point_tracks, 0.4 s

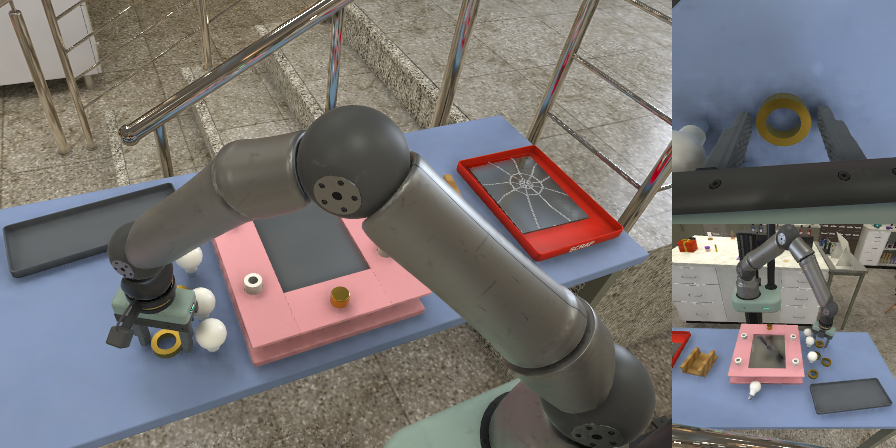R -276 189 840, -8 70 71, -99 -15 4, 60. Base. Camera 1626, 8 -70 -71
0: (152.3, 295.6, 0.755)
1: (189.4, 343.5, 0.839)
2: (141.0, 335.8, 0.842)
base: (0.000, 0.000, 0.000)

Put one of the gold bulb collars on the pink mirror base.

0: (152.6, 295.5, 0.755)
1: (173.7, 340.9, 0.840)
2: (157.0, 338.2, 0.841)
